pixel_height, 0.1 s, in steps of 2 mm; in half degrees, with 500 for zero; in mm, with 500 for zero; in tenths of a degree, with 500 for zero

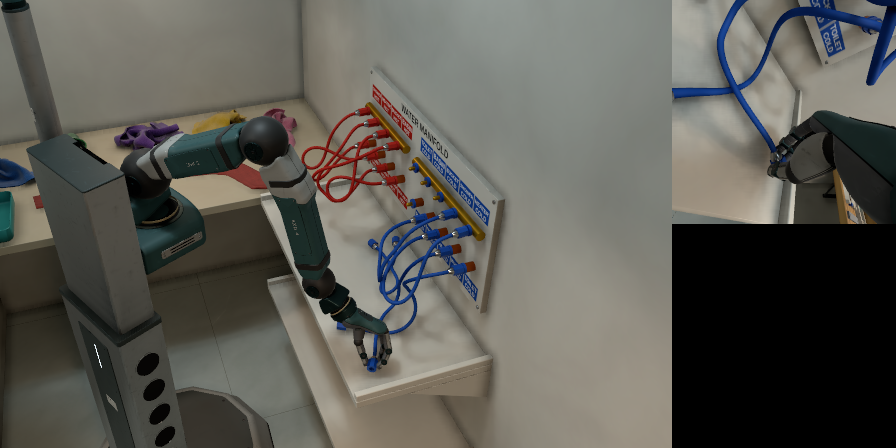R 80 1231 1134, 4 94 -35, 100 -3 4, 15, tips 16 34 126, 22 65 127, 2 62 129. Base. Camera 2046, 0 59 81, 100 0 0

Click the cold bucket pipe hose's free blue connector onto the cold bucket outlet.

R364339427492484507486t499529488i500492498m502482492 B500500500
